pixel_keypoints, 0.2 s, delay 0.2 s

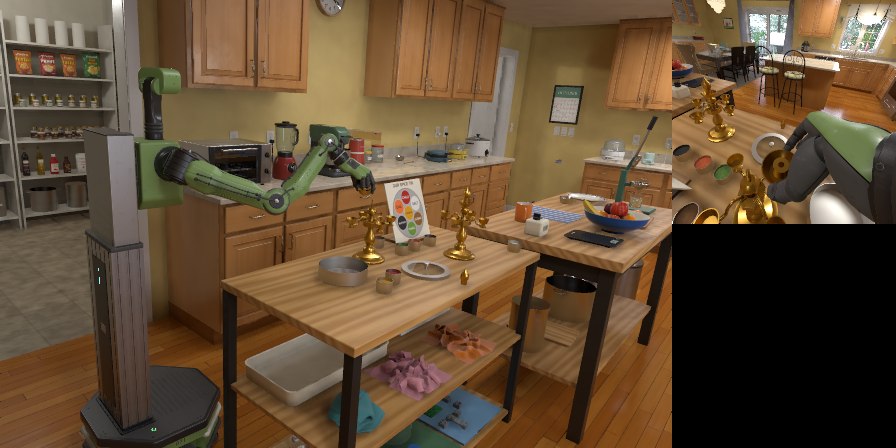R 110 -130 1833, 25 77 58, 78 19 -59, 32, tips 15 13 124, 15 76 125, 6 45 63, -10 42 56. Base. Camera 640, 5 -96 -26

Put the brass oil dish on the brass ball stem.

R521409501524449498532451503t500513499i501487498m500500500r500501500 B500500500
